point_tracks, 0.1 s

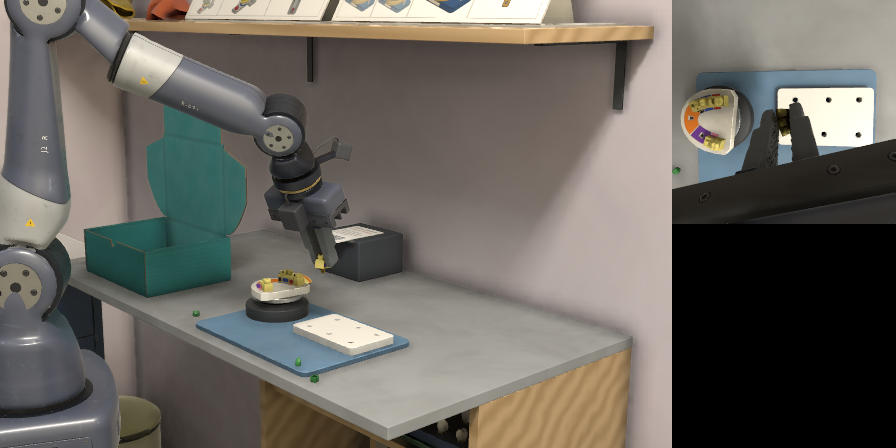R -18 47 1432, 26 81 53, 82 11 -56, 14. Camera 480, 0 -98 -22
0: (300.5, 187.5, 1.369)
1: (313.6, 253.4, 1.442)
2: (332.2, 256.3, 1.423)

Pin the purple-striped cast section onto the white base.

0: (293.6, 184.7, 1.378)
1: (302.0, 250.0, 1.452)
2: (319.3, 252.1, 1.440)
